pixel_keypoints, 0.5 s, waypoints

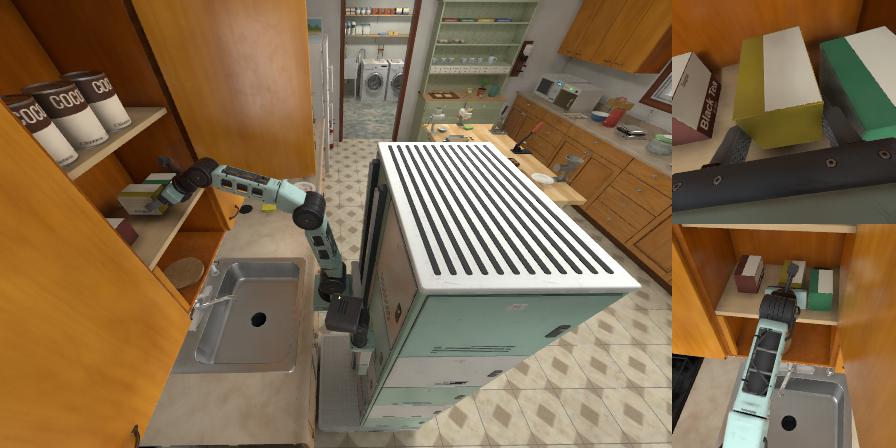R -599 -81 813, -89 34 31, -1 -69 72, 69. Camera 809, 0 -73 -69

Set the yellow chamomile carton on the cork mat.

R382409422366461469376439463
